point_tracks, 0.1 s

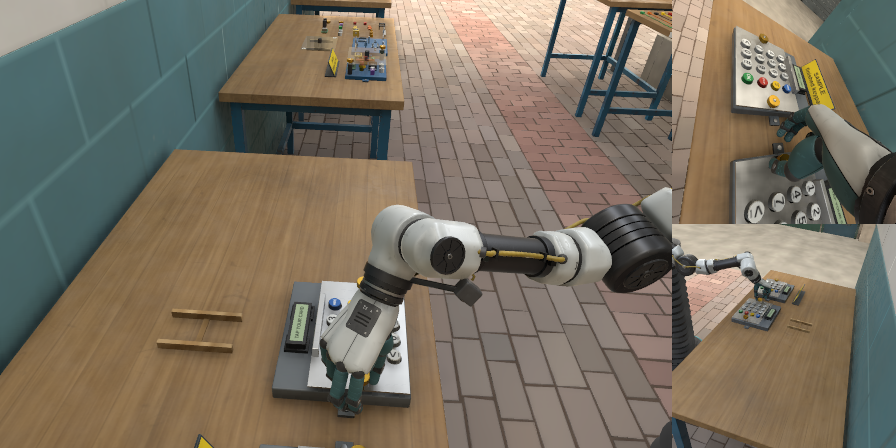R 35 227 655, -2 82 58, -60 45 -66, 36, tips 16 19 125, 24 70 125, 6 70 125, -10 40 66, -21 39 60. Base. Camera 608, 2 -82 -58
0: (365.4, 328.4, 0.586)
1: (371.8, 375.5, 0.673)
2: (348.8, 403.3, 0.637)
3: (0.016, 0.019, 0.125)
4: (0.024, 0.070, 0.125)
5: (0.006, 0.070, 0.125)
6: (-0.010, 0.040, 0.066)
7: (-0.021, 0.039, 0.060)
base: (0.000, 0.000, 0.000)

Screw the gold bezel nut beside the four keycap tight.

0: (353.6, 333.6, 0.578)
1: (360.2, 382.0, 0.664)
2: (338.7, 407.5, 0.631)
3: (0.014, 0.025, 0.124)
4: (0.023, 0.071, 0.126)
5: (0.007, 0.070, 0.125)
